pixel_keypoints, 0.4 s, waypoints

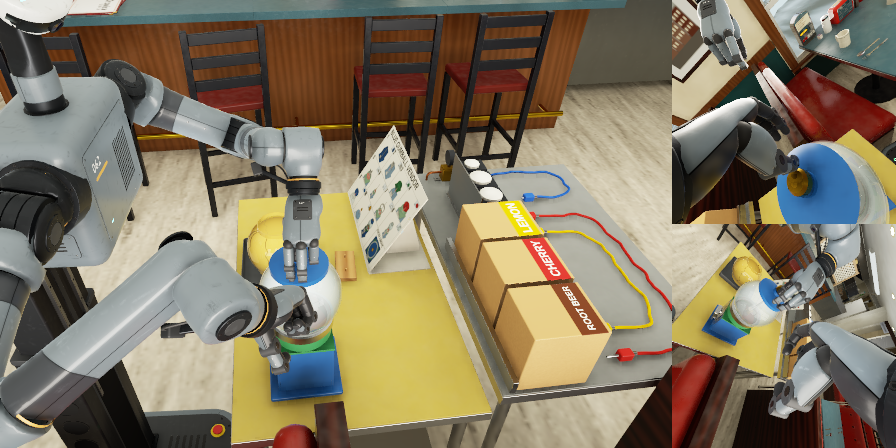R -63 178 749, 32 79 53, 20 -60 77, 27, tips 17 16 107, 27 76 109, 6 44 75, -13 40 67. L -74 76 976, -1 78 63, -4 -63 78, 36, tips 19 -24 123, 26 -76 124, 6 -77 125, -13 -40 66. Base. Camera 1077, 1 -78 -63

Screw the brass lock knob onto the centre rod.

R424590501452695503461661498t500500500i500500500m500500500r500500500 L452481508456536512456572502t500512500i500500500m500500500r500500499 B500500500
